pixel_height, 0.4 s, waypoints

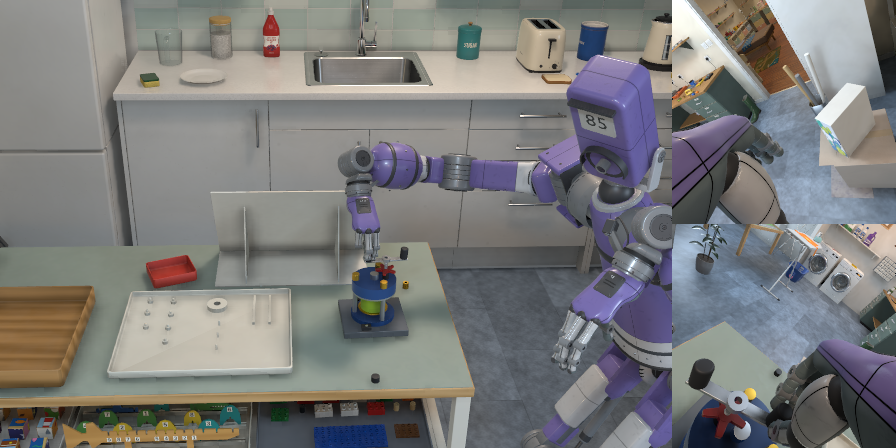R 93 965 1682, 0 100 0, 18 0 -98, 10, tips 16 36 124, 24 61 126, 6 60 125, -10 42 56. L 413 772 1051, 0 100 0, 83 0 56, 96, tips 15 12 123, 21 -106 124, 4 -106 125, -13 -107 122. Base. Camera 1169, 1 47 88, 100 -2 0

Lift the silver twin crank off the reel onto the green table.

R382255222501544501490t502524490i497485494m499489495r500501499 L584345397 B500500500
